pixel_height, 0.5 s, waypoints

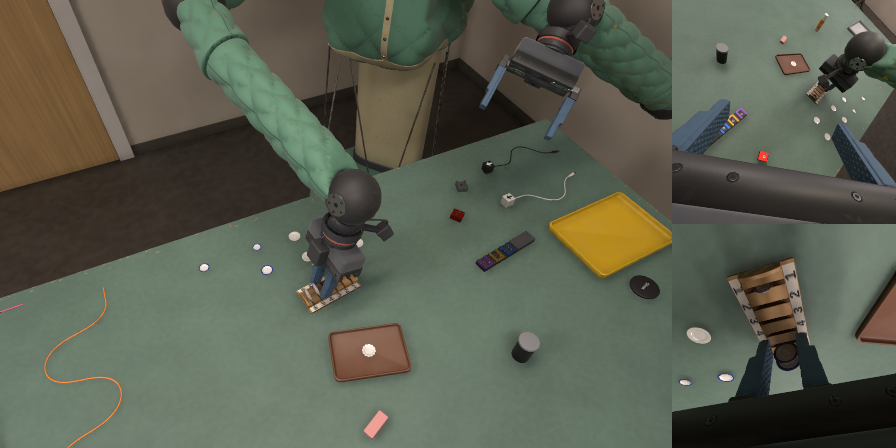R -26 735 484, -26 95 -15, 52 0 -86, 26. L 312 500 671, -47 57 -67, -88 -22 43, 110. Camera 766, 0 76 65, 100 0 0

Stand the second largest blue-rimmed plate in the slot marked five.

R321285027500500500515 L517116266500500500500
